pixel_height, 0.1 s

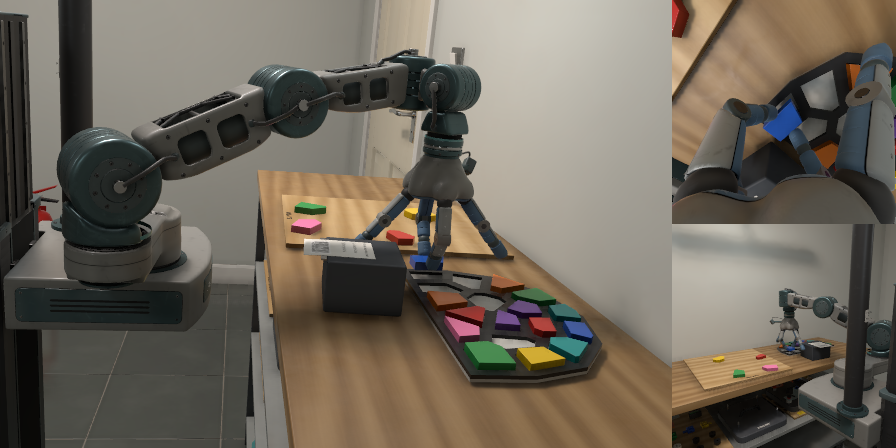R 176 310 1015, 0 100 0, 12 0 -99, 30, tips 0 -25 158, 118 0 144, 0 24 158, -117 0 144. Base. Camera 359, 2 26 97, 100 -9 0

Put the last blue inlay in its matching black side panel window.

R428254046500500500485t500503499i500500501m500494498r500500499 B500500500
